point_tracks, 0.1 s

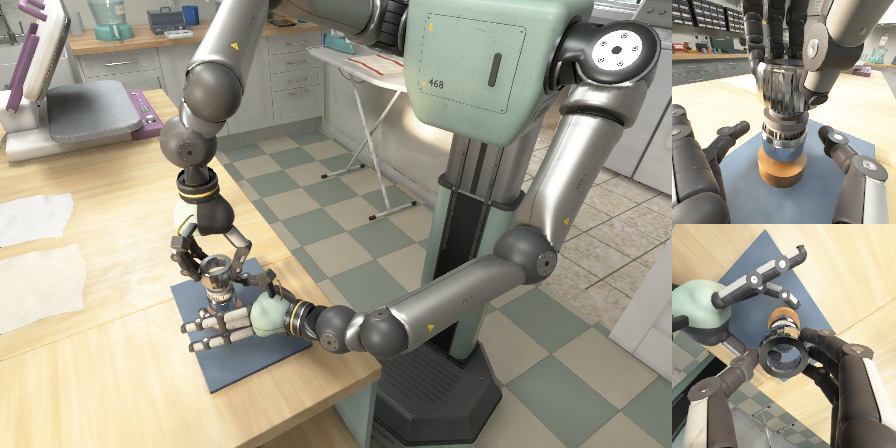R -210 72 711, -2 80 59, -100 -5 4, 54, tips 0 -36 145, 23 27 147, 0 35 147, -23 26 147. L -206 132 749, -91 -16 39, 42 -52 74, 80, tips 0 50 145, 23 -103 129, 0 -48 147, -23 -102 129. Base. Camera 619, 1 -81 -59
0: (202.4, 207.4, 0.639)
1: (235.4, 265.3, 0.709)
2: (193.9, 263.0, 0.712)
3: (0.000, -0.036, 0.145)
4: (0.023, 0.027, 0.147)
5: (0.000, 0.035, 0.147)
6: (-0.023, 0.026, 0.147)
10: (278.5, 310.9, 0.702)
11: (239.2, 277.7, 0.786)
12: (205.4, 313.2, 0.712)
13: (0.000, 0.050, 0.145)
14: (0.023, -0.103, 0.129)
15: (0.000, -0.048, 0.147)
16: (-0.023, -0.102, 0.129)
base: (0.000, 0.000, 0.000)

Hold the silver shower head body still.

0: (202.6, 207.6, 0.639)
1: (231.4, 265.2, 0.710)
2: (198.2, 263.4, 0.712)
3: (0.000, -0.017, 0.141)
4: (0.023, 0.015, 0.145)
5: (0.000, 0.025, 0.145)
6: (-0.023, 0.015, 0.144)
10: (278.5, 310.7, 0.701)
11: (239.1, 277.5, 0.785)
12: (205.3, 313.0, 0.711)
14: (0.023, -0.103, 0.130)
16: (-0.023, -0.102, 0.130)
